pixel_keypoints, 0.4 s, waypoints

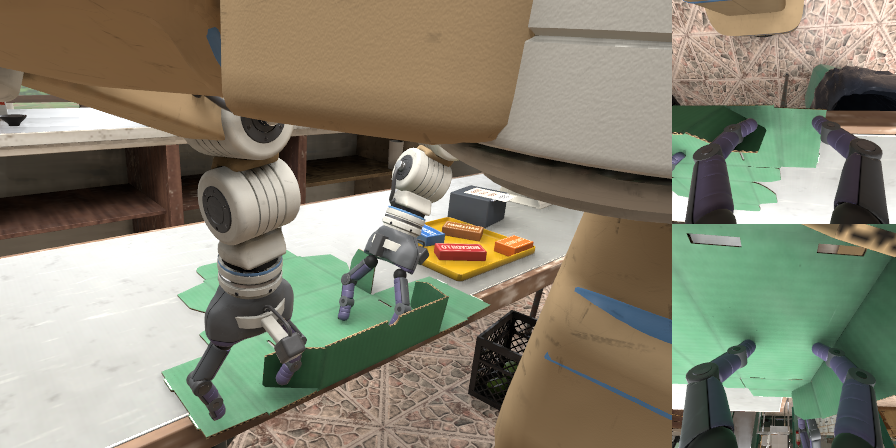R 41 148 703, -36 93 3, 64 27 -72, 66, tips 0 -42 146, 0 41 146. L -93 183 521, -8 87 49, -79 25 -57, 64, tips 0 41 146, 0 -40 146. Base. Camera 1183, 4 -95 -32

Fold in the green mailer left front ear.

R556543504509637502546672507t500499501i500496501 L447563626415711602477670599t500500500i500499500 B500500500
